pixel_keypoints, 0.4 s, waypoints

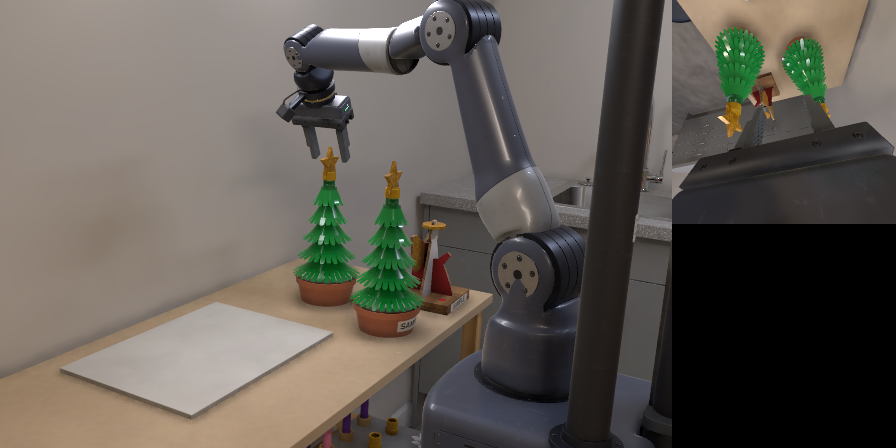R -12 -139 1530, 17 78 60, -89 -14 44, 56. Base. Camera 588, 3 -97 -24

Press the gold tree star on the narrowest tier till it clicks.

done
